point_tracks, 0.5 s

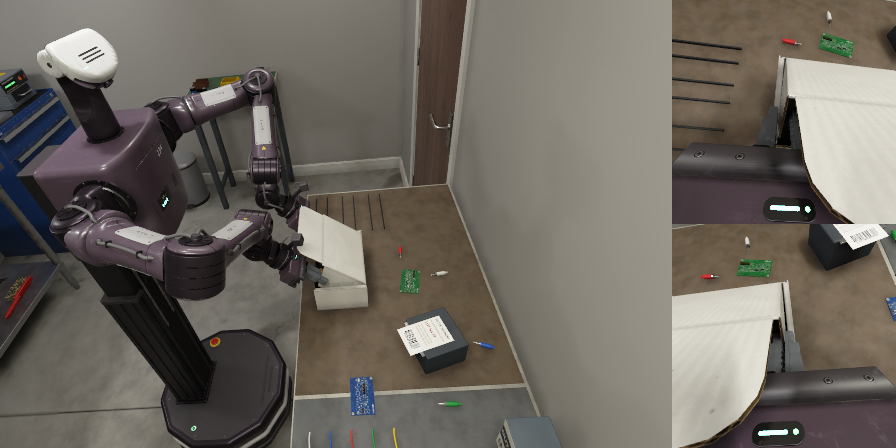R -35 148 1064, 78 46 43, -1 68 -73, 2. L -36 16 1217, 77 48 43, 2 64 -77, 14. Base. Camera 929, -9 -75 -66
0: (285.3, 258.8, 1.013)
1: (322.3, 274.5, 1.072)
2: (322.0, 280.9, 1.056)
10: (291.8, 209.1, 1.166)
11: (323.4, 231.8, 1.203)
12: (323.4, 224.6, 1.230)
base: (0.000, 0.000, 0.000)

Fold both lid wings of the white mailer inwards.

0: (285.8, 258.9, 1.013)
1: (322.4, 274.8, 1.074)
2: (322.1, 281.6, 1.056)
10: (284.2, 200.6, 1.162)
11: (315.5, 224.7, 1.200)
12: (315.7, 217.7, 1.227)
